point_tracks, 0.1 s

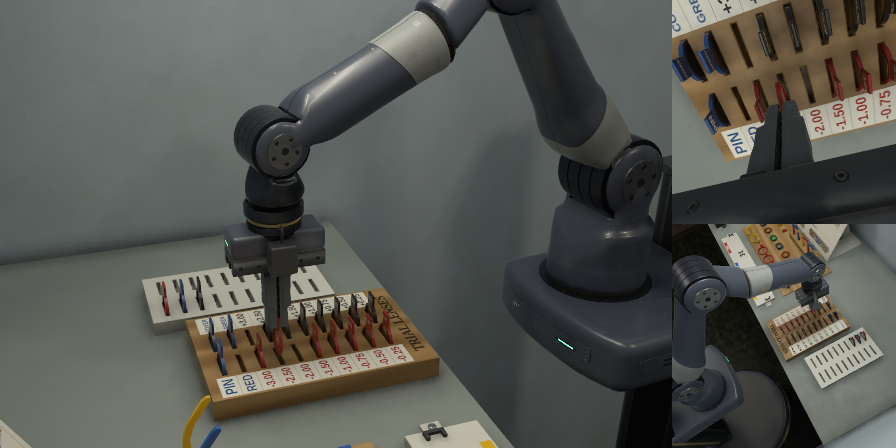R -72 112 1017, 0 91 41, 95 -13 29, 2. Camera 609, 0 -91 -41
0: (273.2, 225.1, 0.968)
1: (267.0, 316.2, 1.013)
2: (284.4, 313.4, 1.020)

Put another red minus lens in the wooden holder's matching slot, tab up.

0: (274.0, 238.3, 0.974)
1: (268.6, 328.2, 1.020)
2: (284.4, 325.5, 1.026)
